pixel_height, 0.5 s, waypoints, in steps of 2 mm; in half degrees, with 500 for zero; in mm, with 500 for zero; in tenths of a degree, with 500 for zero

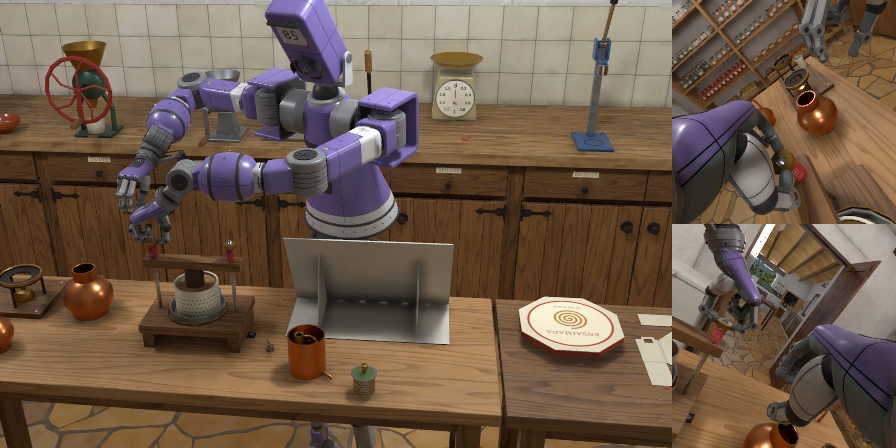R -556 858 1891, -13 89 -44, -31 -46 -84, 32, tips 15 23 125, 24 70 126, 6 70 125, -10 40 66. L -476 884 1730, -2 100 0, 99 2 -13, 14, tips 17 -26 107, 18 -66 108, 6 -45 63, -10 -43 56. Base. Camera 1959, -1 43 90, 100 2 0

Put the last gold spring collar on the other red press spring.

R132208551500500500501t500501500i500500500m500500500r500500499 L151245536500500499509t499507500i499491500m500500502r500501502 B500500500
